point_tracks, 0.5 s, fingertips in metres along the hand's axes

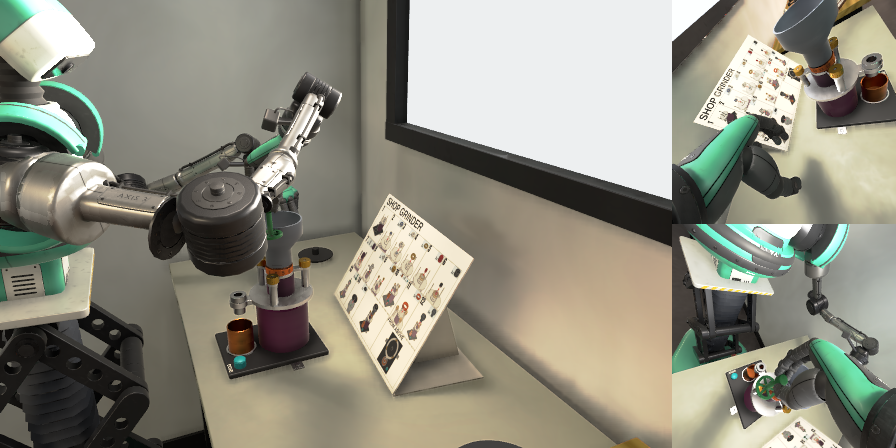R -123 -36 944, 3 94 34, -86 -15 49, 9, tips 15 36 124, 24 59 125, 6 60 125, -10 43 56, -22 42 51. L -143 10 1297, 2 94 34, -79 -20 58, 60, tips 15 -9 124, 24 -84 125, 7 -84 125, -10 -40 66, -21 -39 60. Base. Camera 651, -2 -94 -35
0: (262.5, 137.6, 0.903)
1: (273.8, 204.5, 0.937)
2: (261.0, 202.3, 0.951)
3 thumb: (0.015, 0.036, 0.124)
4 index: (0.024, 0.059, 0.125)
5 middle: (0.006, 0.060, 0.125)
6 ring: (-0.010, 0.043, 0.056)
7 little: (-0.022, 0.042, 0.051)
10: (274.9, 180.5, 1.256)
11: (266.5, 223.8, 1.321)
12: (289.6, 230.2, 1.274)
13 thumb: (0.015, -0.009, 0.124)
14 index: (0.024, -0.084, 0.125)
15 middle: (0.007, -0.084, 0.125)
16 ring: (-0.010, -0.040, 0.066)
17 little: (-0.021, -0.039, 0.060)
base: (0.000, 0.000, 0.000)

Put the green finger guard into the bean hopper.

0: (267.7, 122.6, 0.980)
1: (275.1, 184.9, 1.014)
2: (268.9, 183.0, 1.028)
3 thumb: (0.016, 0.049, 0.120)
4 index: (0.022, 0.053, 0.123)
5 middle: (0.006, 0.053, 0.122)
13 thumb: (0.015, -0.010, 0.124)
15 middle: (0.007, -0.085, 0.125)
